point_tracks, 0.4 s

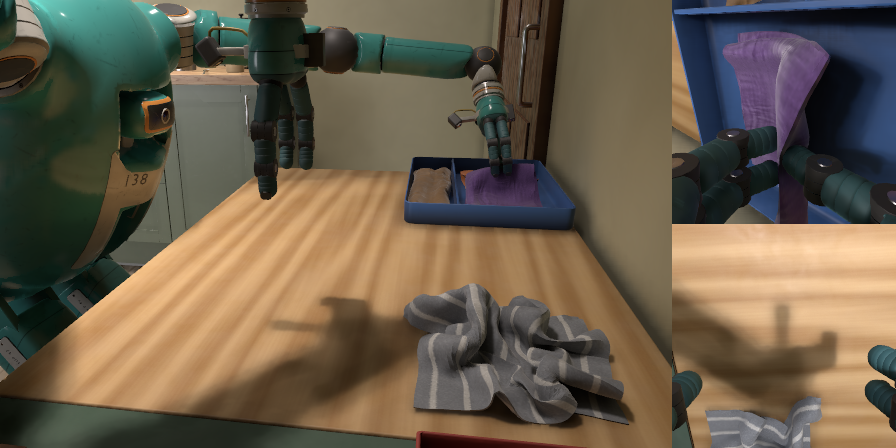R -55 -59 591, 1 95 32, 17 -32 93, 100, tips 0 -59 146, 12 58 146, -12 58 147. L 308 -100 1064, 5 94 -34, 21 32 92, 0, tips 0 8 143, 12 -9 145, -12 -8 145. Base. Camera 318, -1 -95 -32
0: (276.8, 45.7, 0.552)
1: (266.2, 181.2, 0.535)
2: (295.5, 154.6, 0.647)
3: (0.000, -0.059, 0.146)
4: (0.012, 0.058, 0.146)
5: (-0.012, 0.058, 0.147)
10: (490.4, 113.5, 1.104)
11: (499.4, 171.8, 1.073)
12: (500.0, 167.4, 1.055)
13: (0.000, 0.008, 0.143)
14: (0.012, -0.009, 0.145)
15: (-0.012, -0.008, 0.145)
base: (0.000, 0.000, 0.000)

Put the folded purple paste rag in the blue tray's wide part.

0: (276.7, 45.8, 0.552)
1: (266.1, 181.2, 0.535)
2: (295.4, 154.6, 0.647)
10: (489.8, 112.1, 1.126)
11: (498.9, 169.3, 1.095)
12: (499.5, 165.0, 1.076)
13: (0.000, -0.017, 0.128)
14: (0.012, 0.012, 0.134)
15: (-0.012, 0.013, 0.134)
